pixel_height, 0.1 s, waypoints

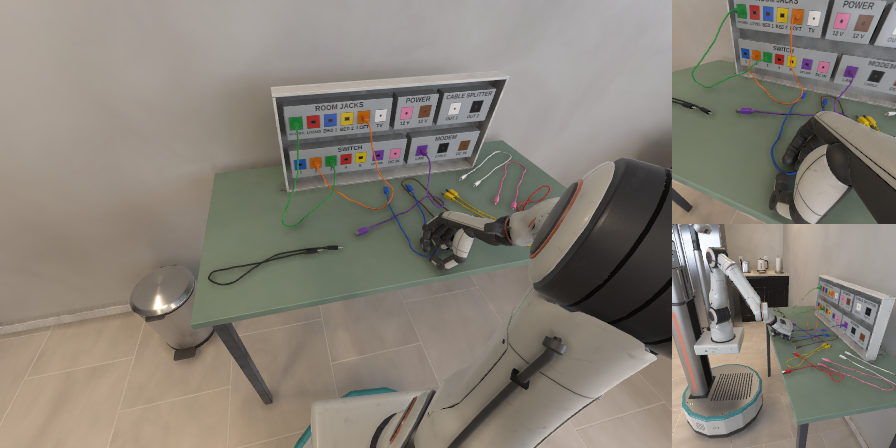R 247 585 473, -46 88 -11, -23 0 97, 6, tips 25 47 154, 25 86 156, 9 62 105, -14 57 94, -31 56 85. Base. Camera 583, 0 70 72, 100 0 0

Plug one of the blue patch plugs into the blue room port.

R427257000500501500498t499504501i500499501m500500500r499500500l501500500 B500500500
